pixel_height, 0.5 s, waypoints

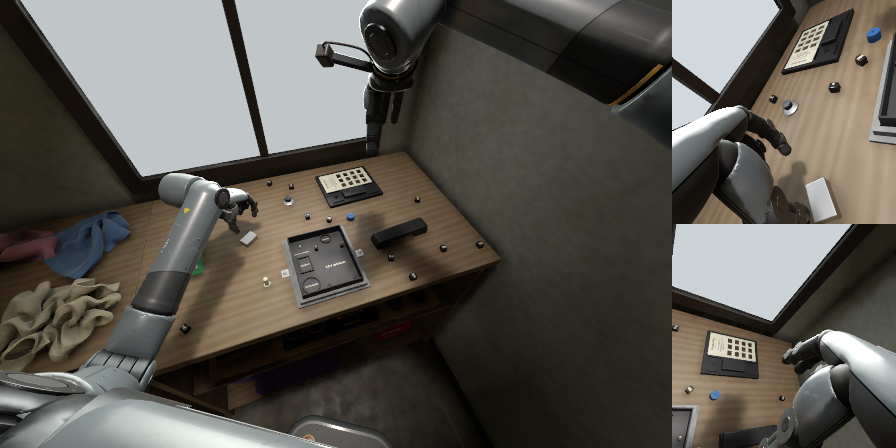R 75 261 473, 0 100 0, 20 0 98, 96, tips 17 -13 122, 29 106 123, 6 107 125, -18 107 121. L -266 560 513, 0 100 2, -38 1 -93, 36, tips 17 -10 124, 27 -82 125, 6 -44 75, -13 -40 67. Base. Head 11 48. Camera 641, 0 75 67, 100 0 0

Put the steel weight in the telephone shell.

R374130380 L243226063499501499500t500500500i500500500m500500500r500501500 B500500500
